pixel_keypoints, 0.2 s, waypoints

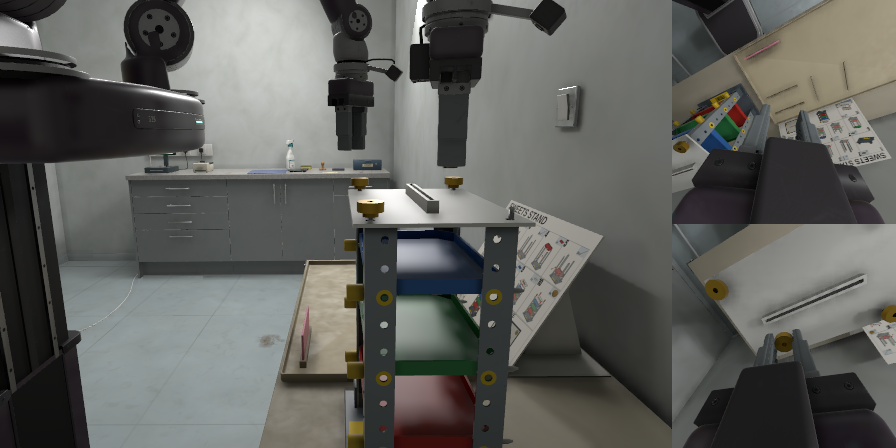R 126 -76 491, 1 98 21, 23 -20 95, 26. L 31 -160 899, 1 98 21, 58 -17 80, 39. Base. Camera 444, -1 -98 -20

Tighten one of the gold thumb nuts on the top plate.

R618221503614395527613394478 L514287501522379501506380501 B501467500
